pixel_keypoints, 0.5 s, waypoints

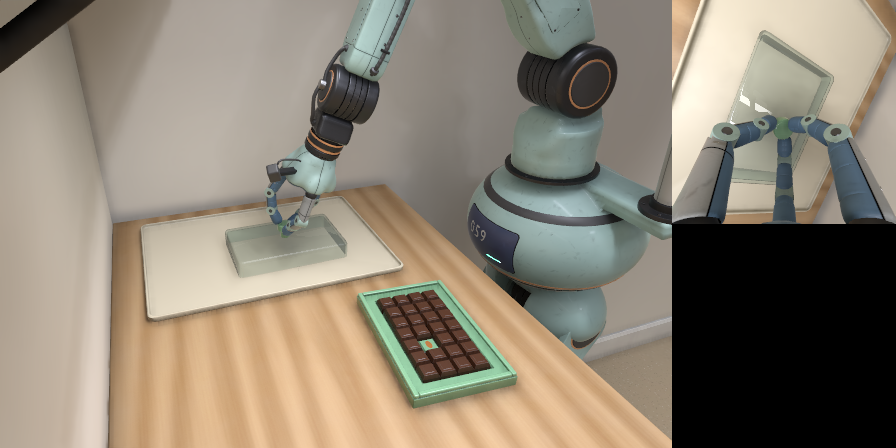R -87 -5 884, -42 76 50, -27 -63 73, 17, tips 0 -18 147, 13 7 146, -15 9 147. Base. Camera 484, 2 -88 -48

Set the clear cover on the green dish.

R492368439463465447460454435t500509496i492496496m511491494 B500500500
